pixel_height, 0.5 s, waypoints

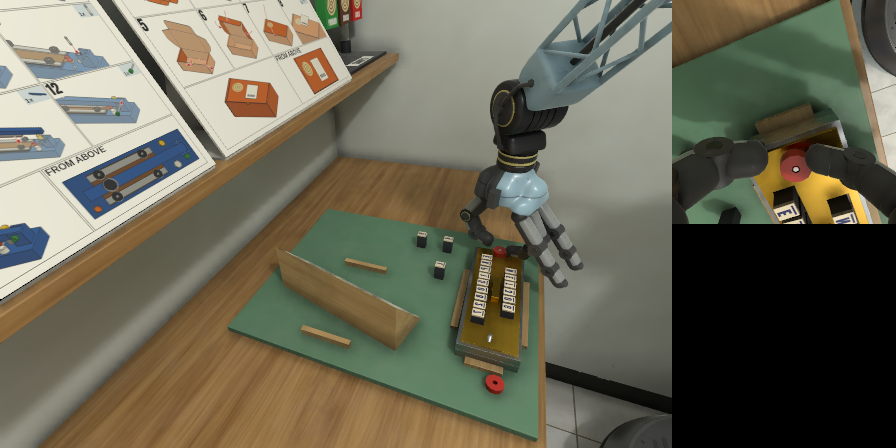R 282 458 558, 1 100 0, 66 -1 -75, 27, tips 0 -24 157, 30 124 157, 0 26 160, -30 123 158. Camera 511, -4 56 83, 100 8 0

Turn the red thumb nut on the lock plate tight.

R490253053500500501498t500498501i500500500m500495499r500502498
